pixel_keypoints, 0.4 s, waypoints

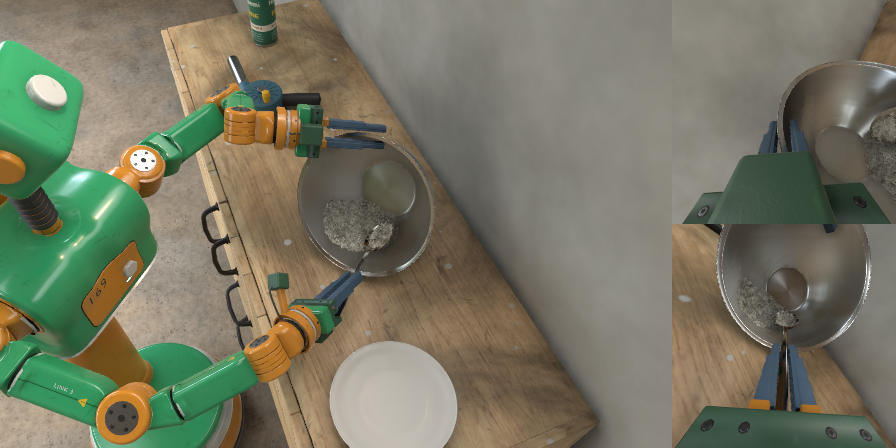R 26 95 953, 54 -41 74, 78 -7 -62, 12. L 70 -147 932, 98 5 17, -11 94 33, 16. Camera 878, 0 -60 -80

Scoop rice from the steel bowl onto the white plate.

R466627522501577518513574520 L470360499539377496541359502
